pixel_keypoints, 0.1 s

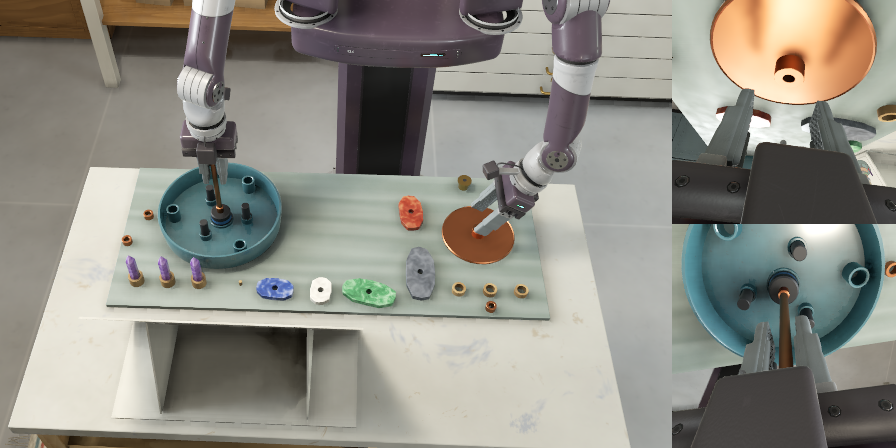R -230 -94 1437, -2 62 79, -100 -3 0, 21. L 289 -14 1495, -49 53 69, -2 79 -61, 52. Base. Camera 1972, 2 -62 -79

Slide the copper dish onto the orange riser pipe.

R371348491391418491366417491 L684437500 B500500500
